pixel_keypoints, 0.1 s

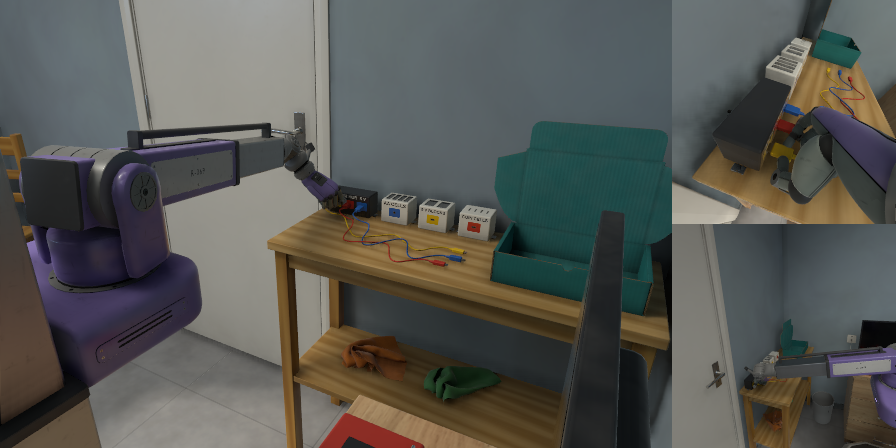R -12 -53 1462, 15 69 71, 84 29 -46, 0, tips 16 34 105, 19 60 104, 7 33 70, -8 29 65, -17 31 57. Base. Camera 531, -1 -93 -38

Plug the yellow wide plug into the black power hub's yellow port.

R490428503493470503499473503t505523485i505479484m500500500r500501498l501500500 B500500500
